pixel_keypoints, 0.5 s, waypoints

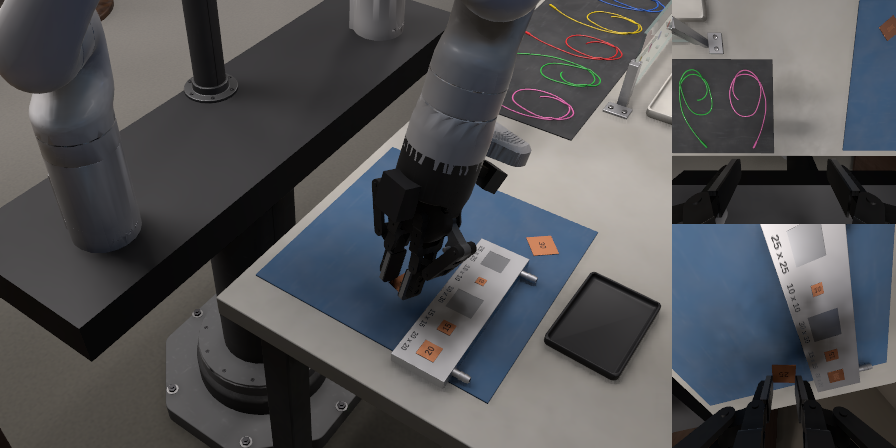R 69 46 746, -21 80 56, 57 56 -60, 24. L 203 -261 948, 0 73 69, -58 56 -59, 85. Camera 604, 0 -73 -69

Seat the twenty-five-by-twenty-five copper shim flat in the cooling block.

R675376553627514536659538548
